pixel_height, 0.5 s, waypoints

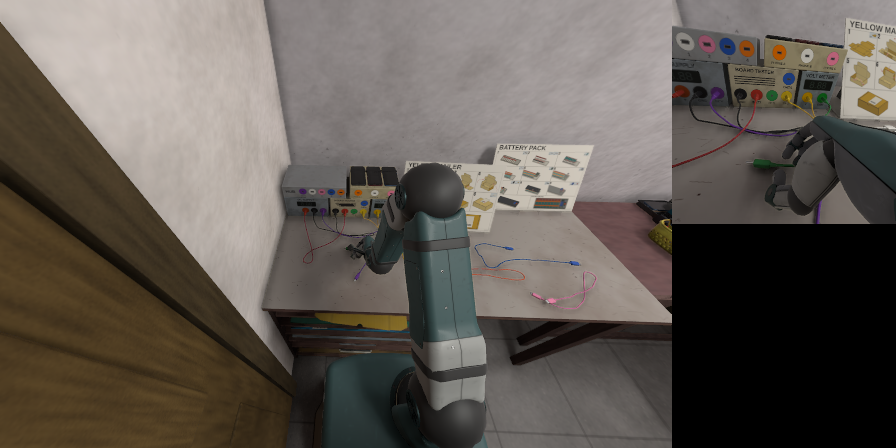R 78 737 535, -49 83 27, 49 0 87, 10, tips 17 28 106, 18 63 107, 6 44 73. Base. Camera 757, 0 74 68, 100 0 0

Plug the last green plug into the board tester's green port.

R356249020500500500501t500501501i499502501m500500502 B500500500
